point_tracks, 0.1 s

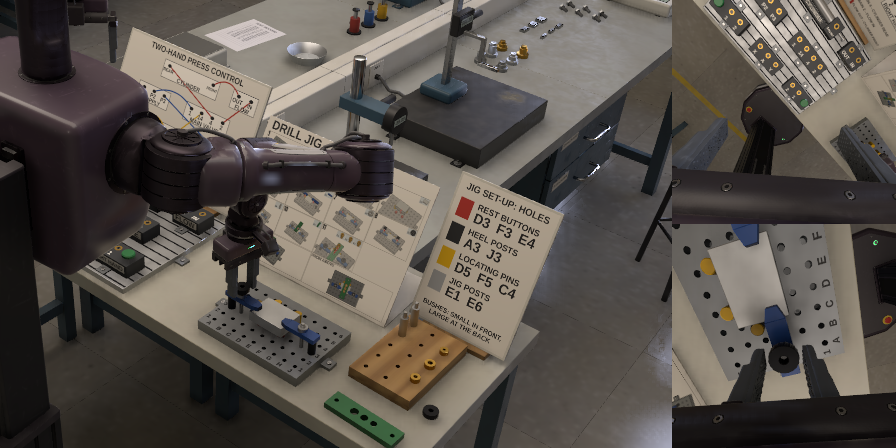R -181 119 1898, -8 82 56, -73 33 -59, 36. L -479 -317 1841, -8 82 57, 99 -1 16, 110. Base. Camera 1274, 8 -82 -57
0: (242.6, 233.7, 1.831)
1: (252.4, 279.4, 1.914)
2: (229.5, 290.1, 1.881)
10: (74.5, -7.6, 1.773)
11: (114.3, 54.1, 1.852)
12: (42.8, 53.1, 1.831)
base: (0.000, 0.000, 0.000)

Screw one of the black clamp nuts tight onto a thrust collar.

0: (242.6, 234.1, 1.830)
1: (247.1, 277.1, 1.920)
2: (234.9, 293.2, 1.876)
10: (74.5, -7.6, 1.773)
11: (114.4, 54.1, 1.851)
12: (42.8, 53.0, 1.830)
